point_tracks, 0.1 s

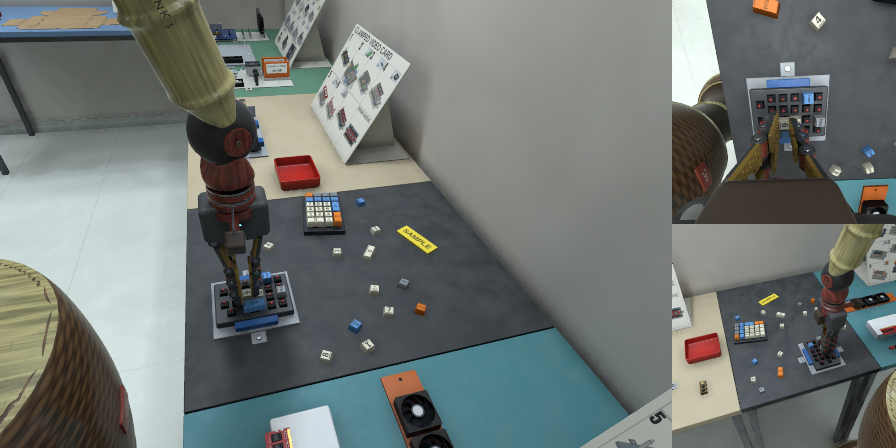R -149 103 653, -4 78 62, 96 -14 24, 14. Camera 552, 5 -78 -62
0: (236.2, 229.4, 0.578)
1: (234.0, 287.4, 0.649)
2: (255.1, 283.7, 0.657)

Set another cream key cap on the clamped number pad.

0: (236.3, 229.8, 0.579)
1: (230.8, 288.3, 0.648)
2: (258.2, 283.5, 0.659)
